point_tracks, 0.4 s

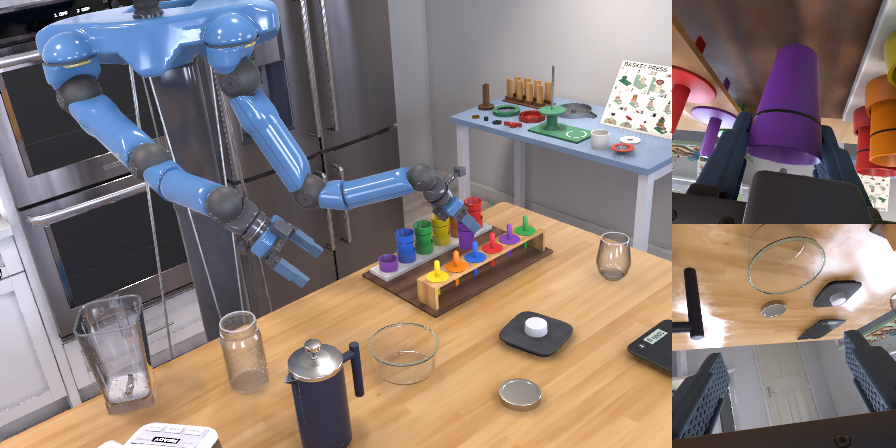R -58 88 1556, 80 58 14, 27 -56 79, 94. L 371 -2 2014, 65 55 52, -37 -38 85, 52. Base. Camera 1049, -11 -89 -44
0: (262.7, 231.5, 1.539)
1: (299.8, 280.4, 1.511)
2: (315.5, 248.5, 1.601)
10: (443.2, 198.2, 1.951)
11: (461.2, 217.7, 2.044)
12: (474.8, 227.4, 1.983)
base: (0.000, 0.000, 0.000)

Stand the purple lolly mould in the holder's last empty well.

0: (262.4, 231.5, 1.539)
1: (299.6, 280.3, 1.511)
2: (315.3, 248.5, 1.601)
10: (421.5, 184.8, 1.923)
11: (441.7, 205.8, 2.012)
12: (453.0, 213.9, 1.959)
